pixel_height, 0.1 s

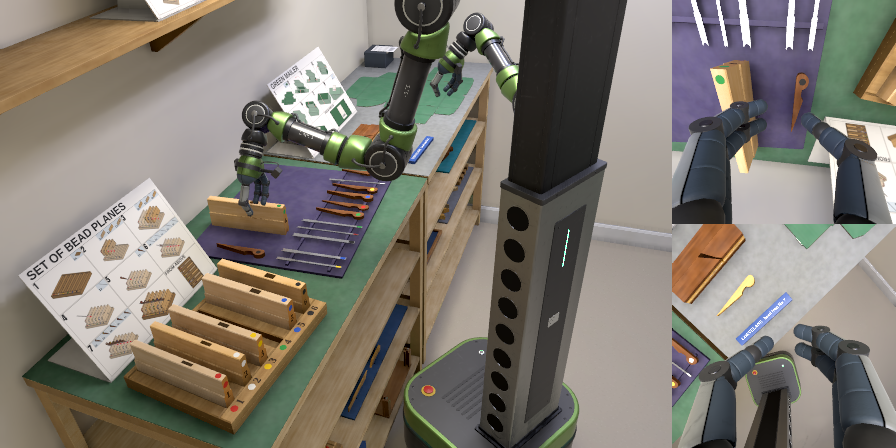R 301 753 1883, -16 94 30, 89 0 46, 22, tips 0 -20 146, 12 19 147, -12 19 147. L -280 816 1340, -6 100 6, -37 3 -93, 37, tips 0 28 146, 12 -26 146, -12 -26 146. Base. Camera 972, -4 55 83, 100 8 0

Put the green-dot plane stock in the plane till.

R442090219500500500499t500500500i500500500m500500500 L253191157505497509501t500500500i500500500m500501500 B500500500
